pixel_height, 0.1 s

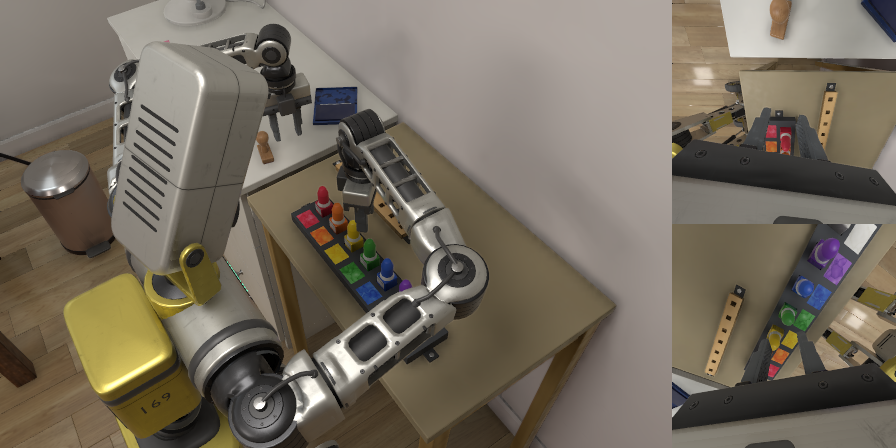R 5 807 700, 1 100 1, -27 1 -96, 37. L -153 791 937, 0 100 0, 94 0 34, 37. Base. Camera 962, -5 76 65, 100 6 0

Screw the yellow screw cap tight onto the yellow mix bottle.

R384229178499452501500 L287131170500500500500
